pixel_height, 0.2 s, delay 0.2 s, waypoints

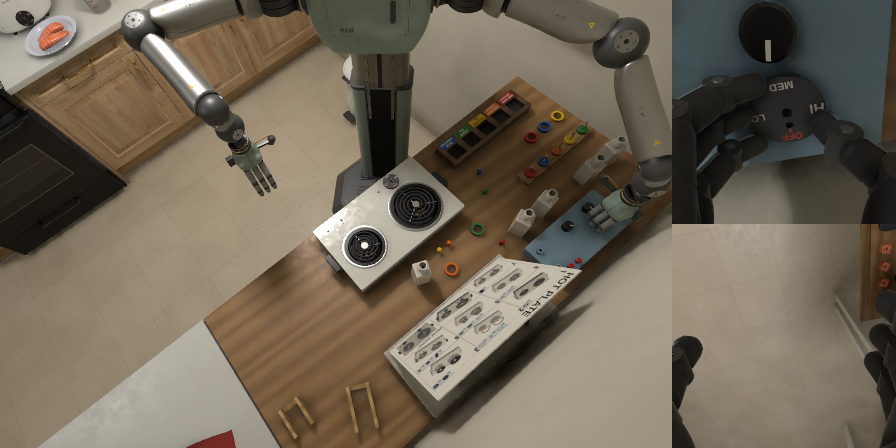R -384 1021 632, 0 100 0, 52 0 -86, 115, tips 0 -67 145, 23 66 147, 0 66 147, -23 66 147. L 646 1145 465, 1 100 0, 93 -1 37, 38, tips 0 26 142, 23 -21 145, 0 -29 146, -23 -17 145. Base. Camera 1204, -12 91 40, 99 13 0

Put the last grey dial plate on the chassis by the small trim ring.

R257172183500498500501t500500500i500499500m500501500r500499500 L603219055501501501482t500470488i500517494m500517496r500518494 B500500500
